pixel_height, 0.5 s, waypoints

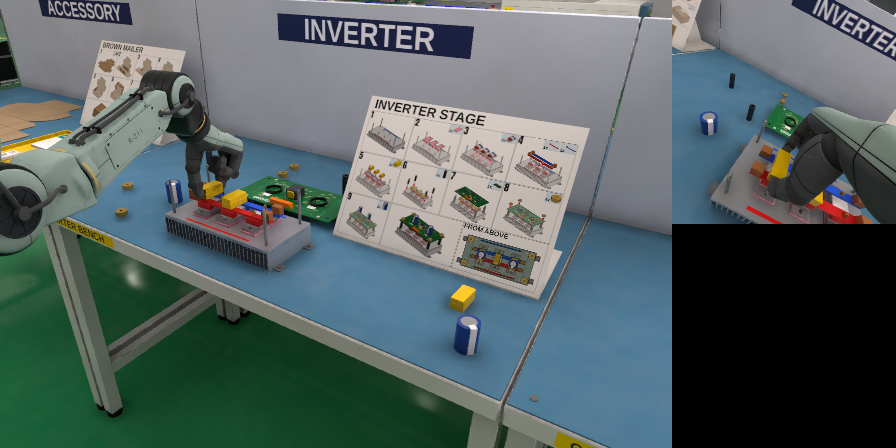R -257 414 961, -16 98 11, 56 0 83, 27, tips 19 24 148, 19 86 150, 8 54 76, -13 51 67. Base. Camera 517, 0 46 89, 100 0 0

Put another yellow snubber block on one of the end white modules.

R211187097500500500504t500497500i500502500m500500500r500499501 B500500500
